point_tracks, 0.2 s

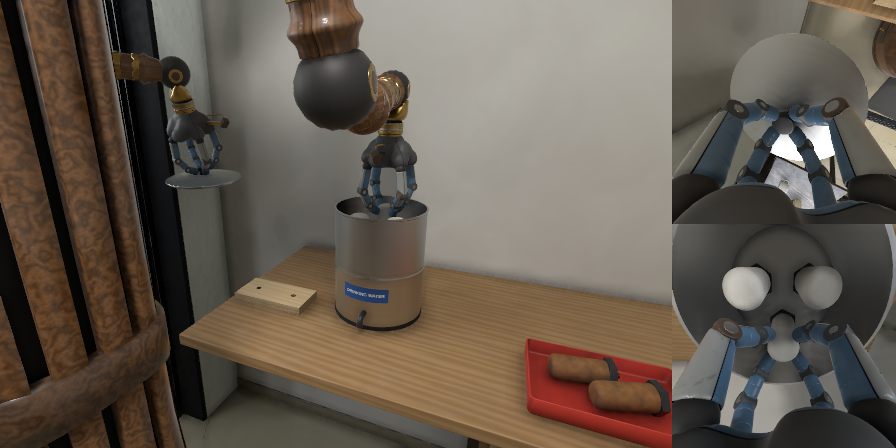R 128 -43 964, 0 94 34, -36 -32 88, 40, tips 0 -30 177, 29 1 177, 0 30 177, -31 0 178. L -414 -175 1177, 6 80 60, 61 45 -66, 27, tips 0 24 176, 23 0 176, 0 -23 176, -24 0 176. Camera 518, 0 -95 -31
0: (387.9, 159.0, 0.923)
1: (391.5, 209.6, 0.938)
2: (380.1, 203.0, 0.991)
3: (0.000, -0.030, 0.177)
4: (0.029, 0.001, 0.177)
5: (0.000, 0.030, 0.177)
6: (-0.031, 0.000, 0.178)
10: (190.3, 129.8, 1.105)
11: (204.2, 169.1, 1.162)
12: (198.5, 163.8, 1.193)
13: (0.000, 0.024, 0.176)
14: (0.023, 0.000, 0.176)
15: (0.000, -0.023, 0.176)
16: (-0.024, 0.000, 0.176)

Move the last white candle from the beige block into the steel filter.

0: (388.4, 158.2, 0.927)
1: (392.0, 208.8, 0.937)
2: (380.4, 202.6, 0.992)
4: (0.029, 0.001, 0.176)
5: (0.000, 0.031, 0.177)
6: (-0.032, 0.000, 0.178)
10: (190.4, 129.5, 1.105)
11: (203.4, 168.1, 1.166)
12: (199.5, 164.4, 1.188)
13: (0.001, 0.002, 0.163)
14: (-0.014, -0.005, 0.149)
15: (0.003, 0.013, 0.151)
16: (0.013, -0.001, 0.149)
